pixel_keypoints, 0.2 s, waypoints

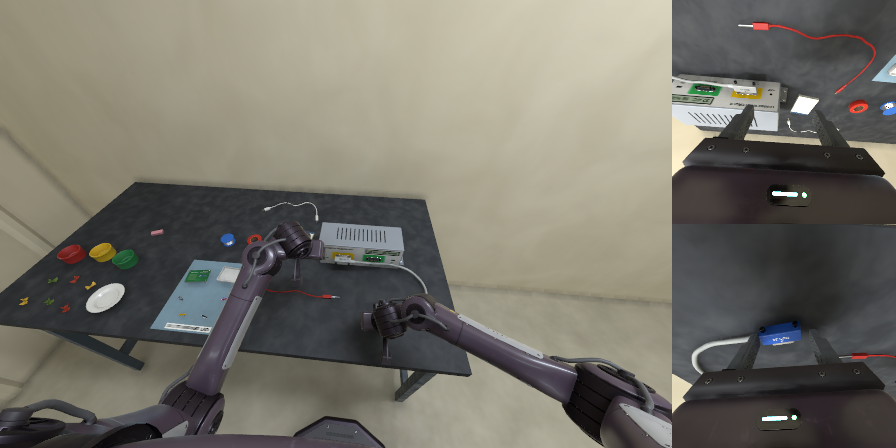R 124 304 736, -1 39 92, -100 3 -3, 72. L -85 93 716, 6 28 96, -99 -7 8, 85. Base. Camera 764, 0 -71 -71

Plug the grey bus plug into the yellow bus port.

R545643502554641502522644502 L464533500 B500500500
